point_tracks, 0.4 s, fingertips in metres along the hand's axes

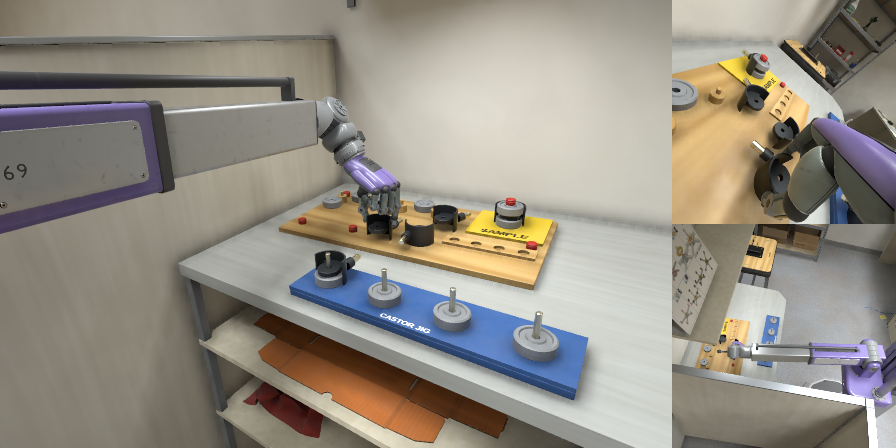R 94 -10 820, 6 92 39, 80 19 -57, 28, tips 15 11 123, 14 76 123, 7 32 78, -8 29 71, -16 31 62. Base. Camera 365, -7 -92 -39
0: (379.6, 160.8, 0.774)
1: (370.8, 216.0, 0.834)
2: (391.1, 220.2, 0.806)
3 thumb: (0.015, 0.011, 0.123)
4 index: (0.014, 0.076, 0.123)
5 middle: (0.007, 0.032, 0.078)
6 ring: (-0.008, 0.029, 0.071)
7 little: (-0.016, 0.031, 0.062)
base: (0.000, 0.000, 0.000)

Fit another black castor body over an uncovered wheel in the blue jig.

0: (379.3, 152.6, 0.767)
1: (373.7, 209.5, 0.822)
2: (387.7, 212.2, 0.804)
3 thumb: (0.016, 0.036, 0.117)
4 index: (0.018, 0.048, 0.117)
5 middle: (0.007, 0.031, 0.073)
6 ring: (-0.008, 0.028, 0.066)
7 little: (-0.016, 0.031, 0.058)
